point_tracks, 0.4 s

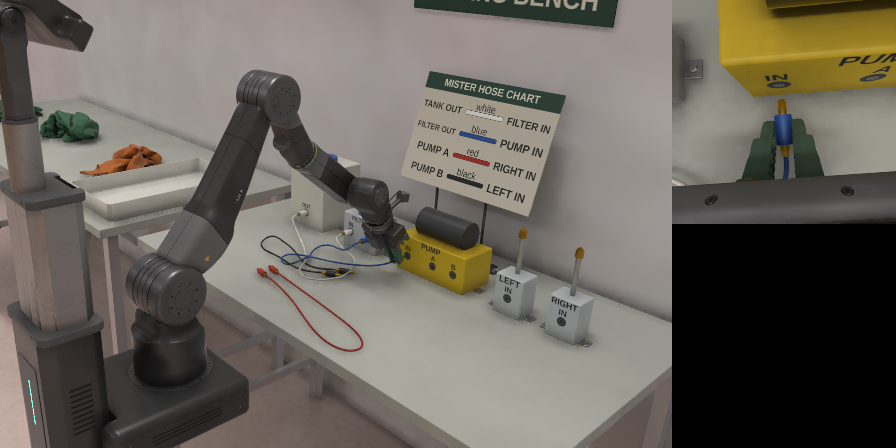R 154 85 1777, 34 69 64, 68 29 -67, 14. Base. Camera 774, 3 -93 -36
0: (381.1, 224.1, 1.700)
1: (390.0, 254.1, 1.788)
2: (399.8, 258.3, 1.765)
base: (0.000, 0.000, 0.000)

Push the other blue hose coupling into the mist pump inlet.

0: (381.2, 223.8, 1.702)
1: (392.1, 254.8, 1.785)
2: (397.9, 257.3, 1.772)
